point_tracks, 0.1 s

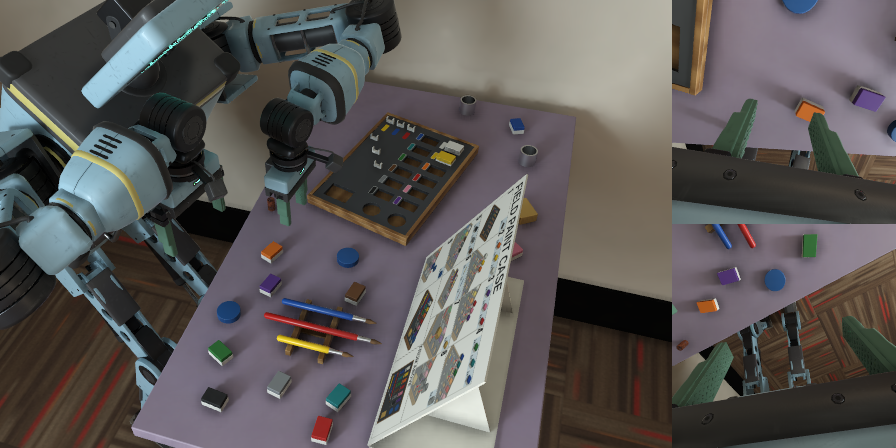R -229 2 1157, 1 70 71, -54 60 -59, 110. L -82 -30 1371, 1 69 72, -44 65 -62, 53. Base. Camera 1060, -1 -70 -71
0: (182.4, 168.3, 1.071)
1: (219.5, 200.7, 1.195)
2: (167.2, 249.1, 1.119)
10: (288.9, 160.5, 1.285)
11: (283.4, 219.8, 1.349)
12: (301.3, 195.8, 1.394)
base: (0.000, 0.000, 0.000)

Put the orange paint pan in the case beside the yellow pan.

0: (182.3, 168.6, 1.071)
1: (219.5, 200.8, 1.195)
2: (167.2, 249.3, 1.119)
10: (271.7, 173.6, 1.279)
11: (264.3, 231.8, 1.344)
12: (287.5, 209.4, 1.386)
